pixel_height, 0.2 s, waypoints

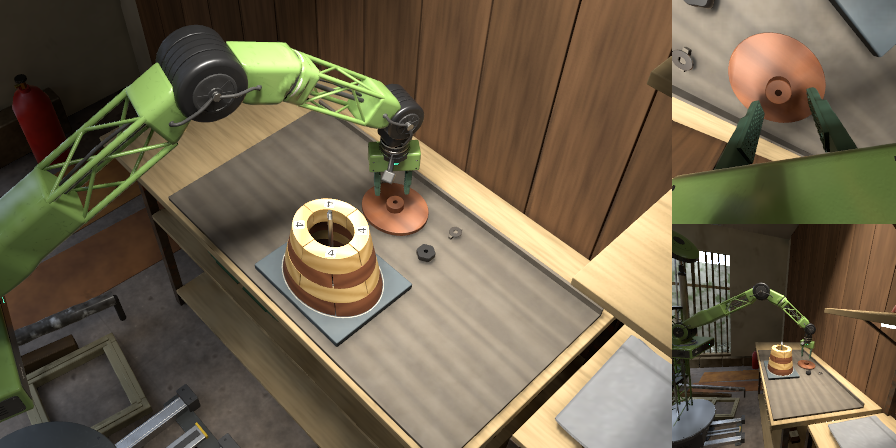R 103 1278 1165, 0 100 0, -100 0 -5, 56. Base. Camera 1372, -2 77 64, 100 2 0

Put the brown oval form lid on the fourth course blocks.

R395195070500499500500 B500500500
